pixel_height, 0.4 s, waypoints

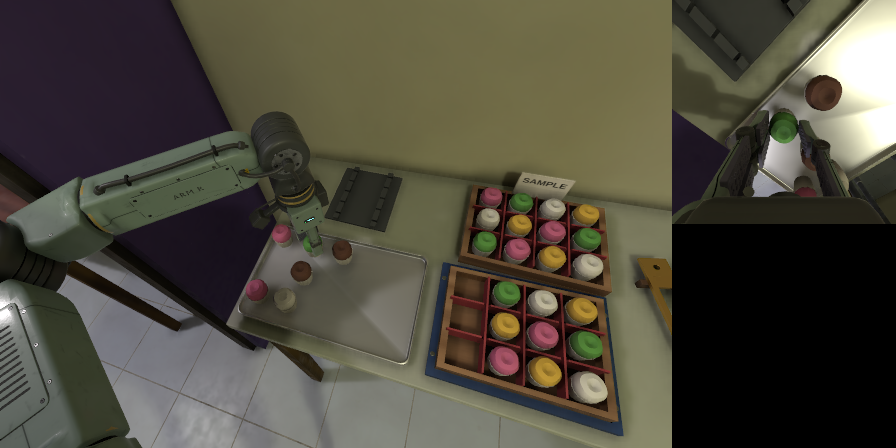R -111 535 332, 0 100 0, 45 0 -89, 37. Base. Camera 584, -10 82 56, 99 12 0

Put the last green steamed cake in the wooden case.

R308228094500500500499 B500500500
